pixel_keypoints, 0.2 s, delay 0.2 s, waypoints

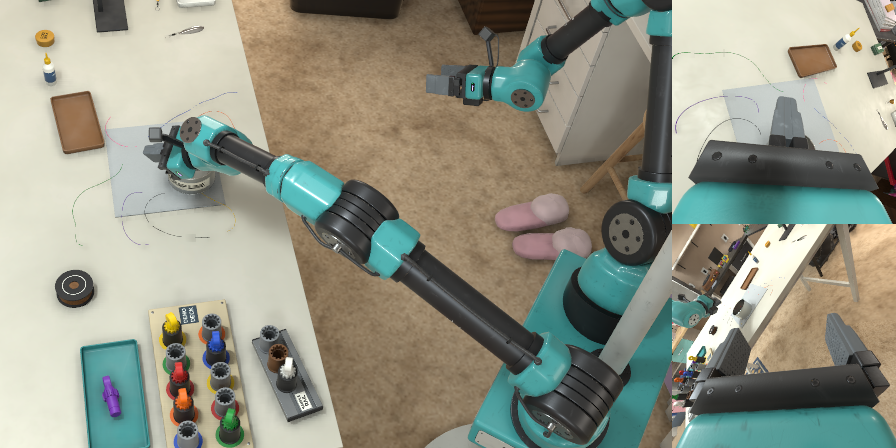R 220 -308 2154, -92 -14 37, 39 -32 86, 94. L -366 -141 2037, -84 0 55, 24 -90 37, 0. Camera 1675, 9 -62 -78

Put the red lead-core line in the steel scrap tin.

R657290500 L370394510326392510323403509
